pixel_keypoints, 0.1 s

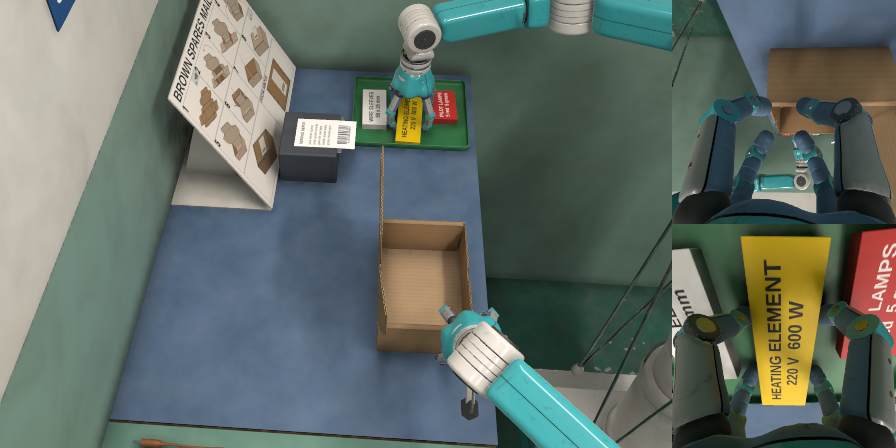R 153 -225 1519, -1 64 77, 62 60 -50, 71, tips 0 -42 124, 43 0 123, 0 43 123, -42 0 124. L 190 161 1085, 6 0 100, -75 66 5, 34, tips 0 24 123, 24 0 123, 0 -23 123, -23 0 123. Base. Camera 1821, 0 -64 -77

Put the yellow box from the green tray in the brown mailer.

R577268500561323497584352503t500510497i483500497m500484497r516500496 L637680500t500500500i500500500m500500500r500500500
